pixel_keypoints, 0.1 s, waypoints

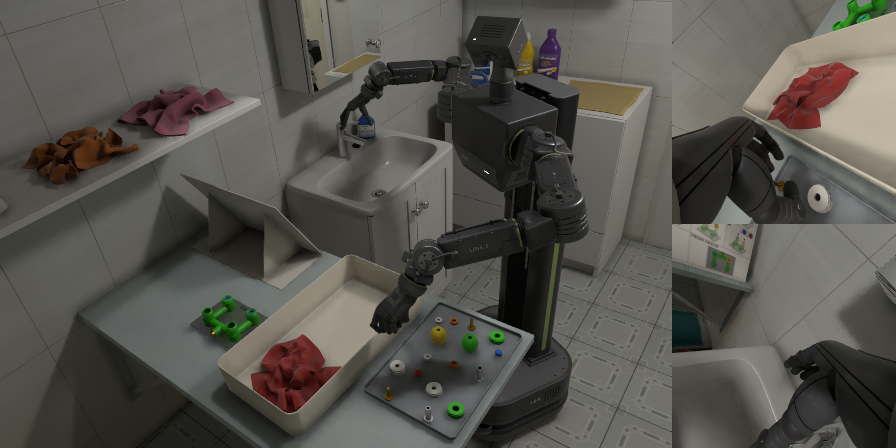R 78 -365 2029, 11 83 55, -99 6 11, 81, tips 13 -10 103, 18 89 104, 3 90 105, -11 90 102, -24 88 86. L 128 242 1271, 12 82 55, 89 -33 30, 16, tips 14 -20 91, 14 -59 92, 5 -37 62, -8 -34 56, -18 -33 50. Base. Camera 1038, -11 -82 -55

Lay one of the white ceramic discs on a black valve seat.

R517304500534349500506352500t500500500 L560605510569658508557666510t500500500m500500500r500500500l500499499 B500500500
